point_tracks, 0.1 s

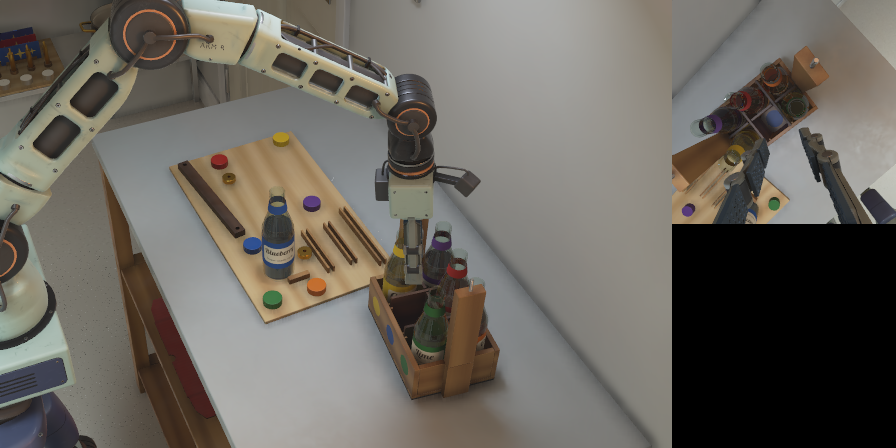R 117 52 1526, 7 73 67, -8 68 -73, 45. Base. Camera 1309, 3 -73 -68
0: (411.3, 197.6, 1.445)
1: (413.7, 242.8, 1.550)
2: (412.5, 273.2, 1.502)
base: (0.000, 0.000, 0.000)

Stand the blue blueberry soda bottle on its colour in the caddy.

0: (385.5, 180.0, 1.468)
1: (387.6, 226.0, 1.573)
2: (385.6, 255.3, 1.525)
